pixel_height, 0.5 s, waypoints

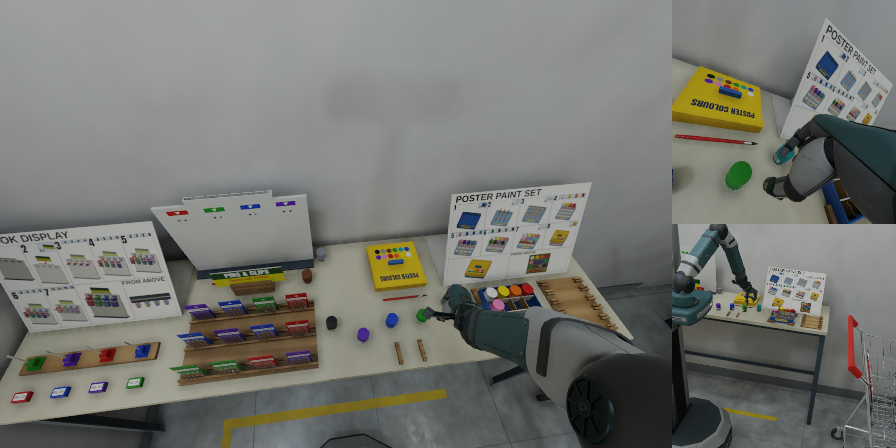R 292 744 297, -11 99 7, 47 0 88, 22, tips 16 21 125, 16 72 125, 7 44 74. Base. Head 83 52. Camera 825, 0 78 62, 100 0 0

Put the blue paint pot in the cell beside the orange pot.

R394313080498472499501t500500500m500500501 B500500500
